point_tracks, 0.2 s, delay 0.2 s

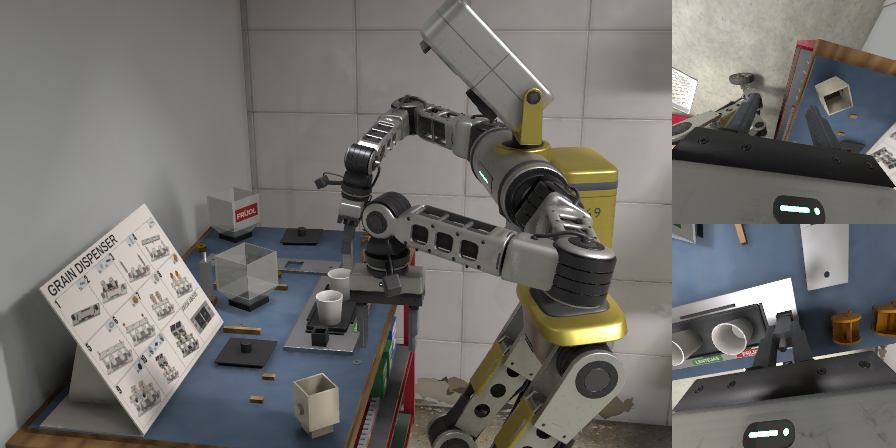R 25 50 1974, -14 91 38, 20 -35 92, 20. L 82 183 1369, 3 94 35, -98 -4 20, 66. Base. Camera 1628, -3 -94 -35
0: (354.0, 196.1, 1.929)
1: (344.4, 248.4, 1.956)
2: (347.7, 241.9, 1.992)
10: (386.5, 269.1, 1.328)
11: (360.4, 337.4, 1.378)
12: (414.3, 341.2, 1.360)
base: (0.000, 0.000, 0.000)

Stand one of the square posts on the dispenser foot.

0: (354.1, 196.5, 1.929)
1: (343.9, 249.9, 1.950)
2: (348.2, 241.2, 1.999)
10: (386.5, 269.2, 1.328)
11: (360.3, 337.4, 1.378)
12: (414.2, 341.3, 1.361)
